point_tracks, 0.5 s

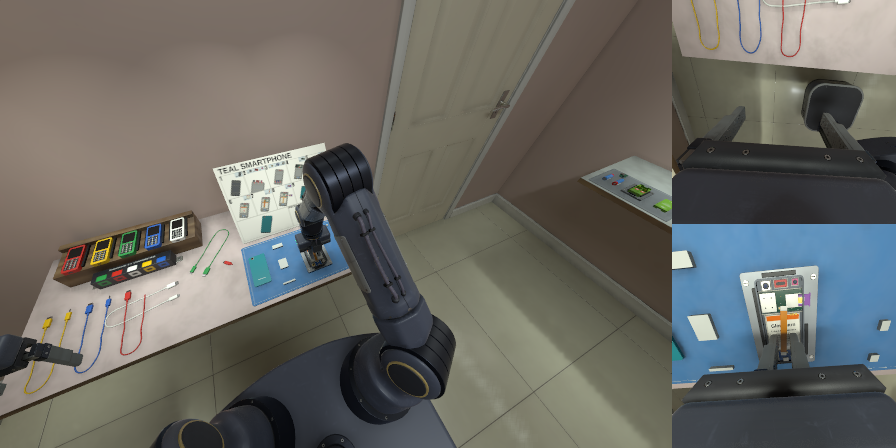R -77 111 831, 0 64 77, 91 -31 26, 16. L -571 286 426, 0 64 76, 92 -31 26, 110. Base. Head -24 50. Camera 736, 0 -64 -76
0: (311.5, 233.2, 0.739)
1: (309.6, 254.5, 0.826)
2: (318.6, 251.1, 0.836)
10: (-47.6, 362.8, 0.335)
11: (76.2, 357.6, 0.443)
12: (-10.1, 390.6, 0.409)
base: (0.000, 0.000, 0.000)
head: (-0.415, 0.870)

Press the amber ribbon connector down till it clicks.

0: (311.5, 233.8, 0.740)
1: (310.6, 254.7, 0.829)
2: (317.6, 252.0, 0.836)
10: (-47.5, 362.7, 0.335)
11: (76.3, 357.5, 0.443)
12: (-10.2, 390.5, 0.410)
